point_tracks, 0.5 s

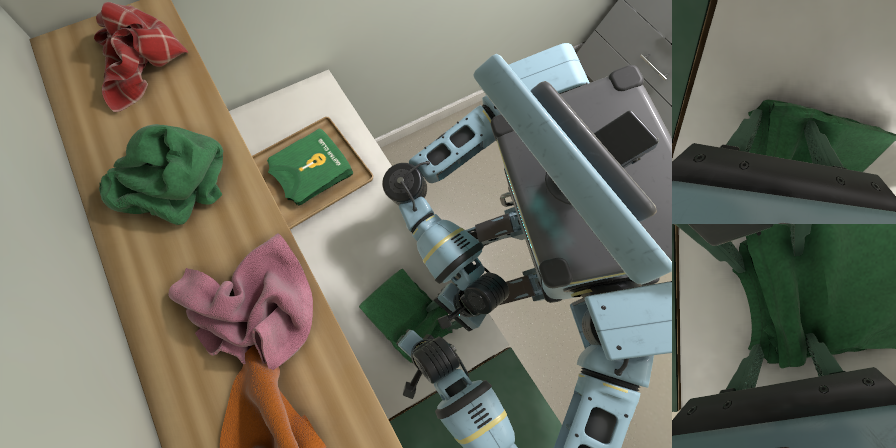R 279 246 997, -24 46 86, -74 -66 15, 60. L 198 324 968, -3 23 97, -74 -66 13, 61. Base. Camera 1044, 0 -35 -94
0: (464.0, 303.3, 0.894)
1: (451.9, 326.3, 0.991)
2: (428.3, 305.3, 1.003)
10: (423.7, 353.8, 0.851)
11: (399.6, 337.5, 0.973)
12: (423.6, 359.6, 0.963)
base: (0.000, 0.000, 0.000)

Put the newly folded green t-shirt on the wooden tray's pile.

0: (462.5, 304.0, 0.900)
1: (450.6, 326.8, 0.997)
2: (427.2, 306.0, 1.009)
10: (422.8, 353.4, 0.858)
11: (399.0, 337.3, 0.980)
12: (422.8, 359.1, 0.969)
